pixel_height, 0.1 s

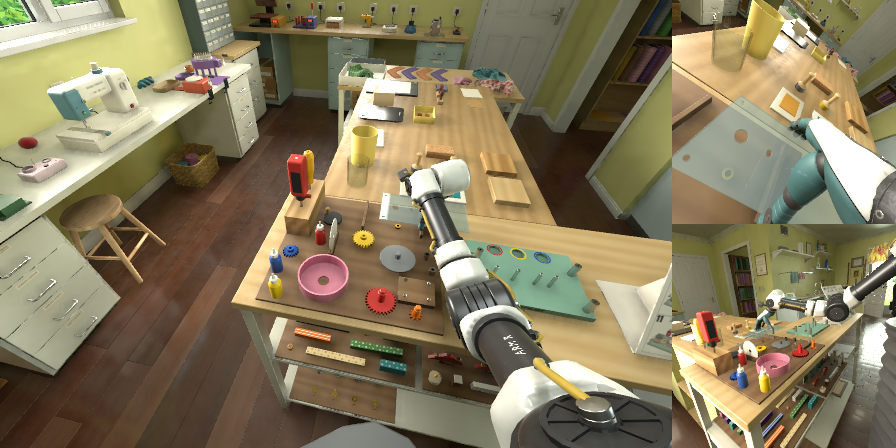R 254 569 656, -6 100 0, 21 1 98, 96, tips 15 -23 117, 22 117 118, 4 115 121, -12 116 116, -28 106 101. Base. Head -23 42. Camera 617, 0 69 73, 100 0 0

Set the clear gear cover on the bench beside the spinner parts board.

R437212047501500504500t496506502i500487505m500493501r501496501l500500500 B500500500
